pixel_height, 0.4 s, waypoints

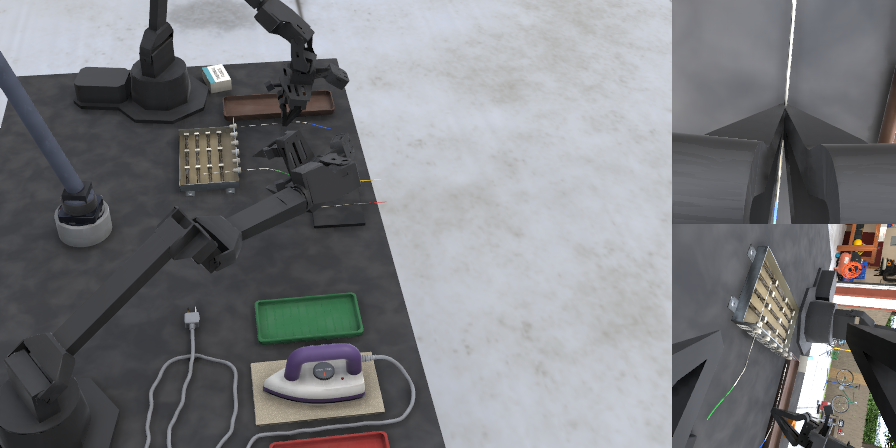R -113 998 1335, -72 39 58, -33 -92 20, 66. L -89 1088 1633, -17 99 -3, -17 1 99, 0. Camera 1122, 1 64 76, 100 -2 0

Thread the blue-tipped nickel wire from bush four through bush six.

L283120035500501500500
